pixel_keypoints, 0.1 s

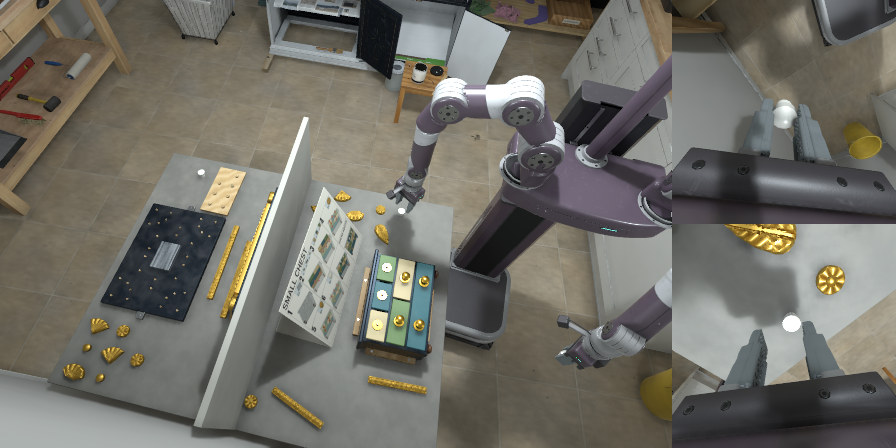R 251 -71 1380, -3 49 87, -68 -65 34, 42. L 628 359 1026, -3 49 87, 80 -51 32, 26. Base. Camera 1255, 3 -49 -87

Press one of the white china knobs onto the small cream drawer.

R572445530571481528560464528 L755681500729691496725698504 B500500500
